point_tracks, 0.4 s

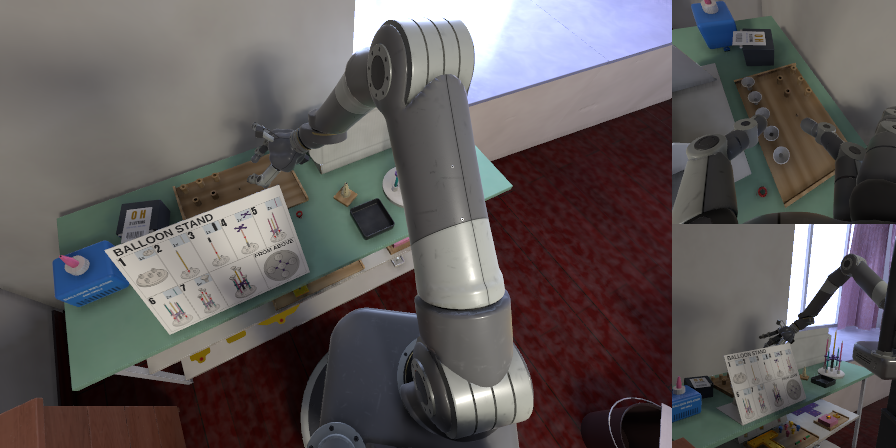R -228 -160 928, -76 25 60, 3 -90 43, 45, tips 0 -35 176, 30 124 157, 0 33 178, -30 123 158. Camera 938, 0 -49 -87
0: (282.5, 150.5, 0.856)
1: (253.0, 176.6, 0.914)
2: (256.2, 157.4, 0.942)
3: (0.000, -0.035, 0.176)
4: (0.030, 0.124, 0.157)
5: (0.000, 0.033, 0.178)
6: (-0.030, 0.123, 0.158)

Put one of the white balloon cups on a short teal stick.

0: (302.9, 164.1, 0.941)
1: (276.8, 191.3, 0.996)
2: (275.9, 173.4, 1.023)
3: (0.000, -0.036, 0.176)
4: (0.030, 0.124, 0.158)
6: (-0.030, 0.125, 0.157)
